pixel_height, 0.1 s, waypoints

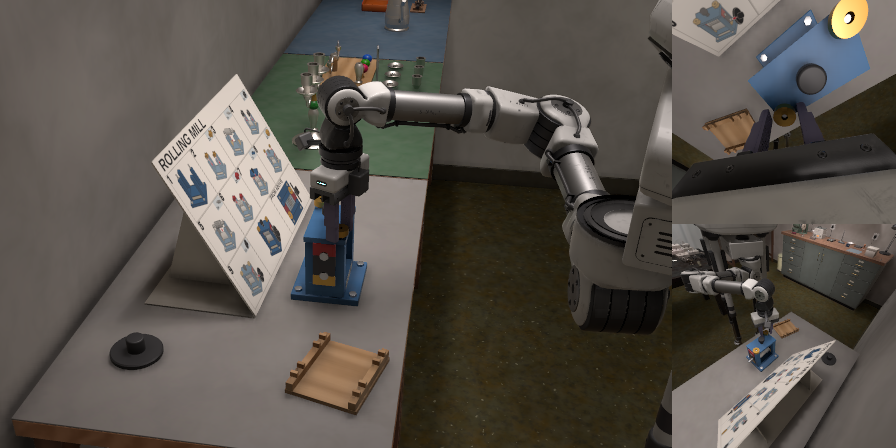R 13 642 1127, 0 100 -1, 52 1 85, 36. Base. Camera 788, 1 49 87, 100 -1 0

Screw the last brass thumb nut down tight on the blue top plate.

R339227147501467500500 B500500500
